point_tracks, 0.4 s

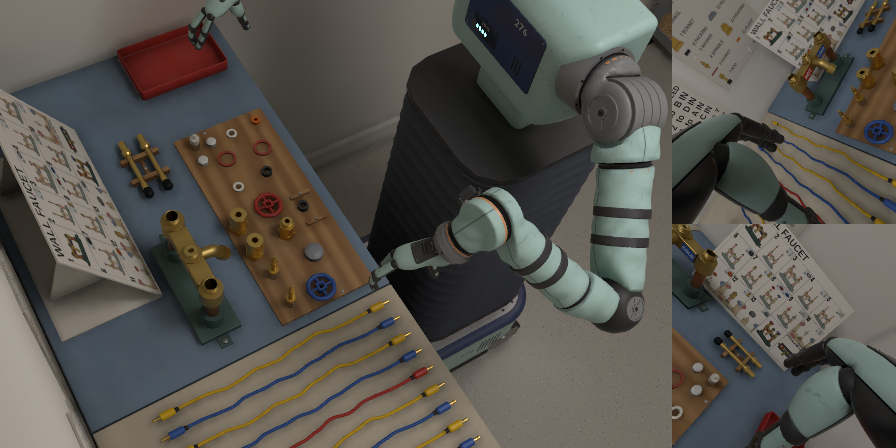R -210 -349 1599, -9 51 86, -85 40 -33, 81, tips 13 -10 103, 18 89 104, 3 90 105. L 109 83 1379, -9 51 86, 98 -11 17, 81, tips 13 10 103, 18 -89 104, 3 -90 105. Base. Camera 1458, 9 -51 -86
0: (219.3, -14.9, 1.496)
1: (245.0, 24.5, 1.615)
2: (195.9, 42.5, 1.582)
3: (0.013, -0.010, 0.103)
4: (0.018, 0.089, 0.104)
5: (0.003, 0.090, 0.105)
10: (416.3, 237.8, 1.276)
11: (434.2, 271.4, 1.387)
12: (373.0, 279.2, 1.371)
13: (0.013, 0.010, 0.103)
14: (0.018, -0.089, 0.104)
15: (0.003, -0.090, 0.105)
base: (0.000, 0.000, 0.000)

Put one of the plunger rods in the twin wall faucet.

0: (221.8, -16.5, 1.496)
1: (247.2, 23.2, 1.615)
2: (198.2, 41.1, 1.582)
10: (419.3, 236.1, 1.277)
11: (436.6, 269.9, 1.388)
12: (375.5, 277.7, 1.371)
base: (0.016, 0.000, -0.002)
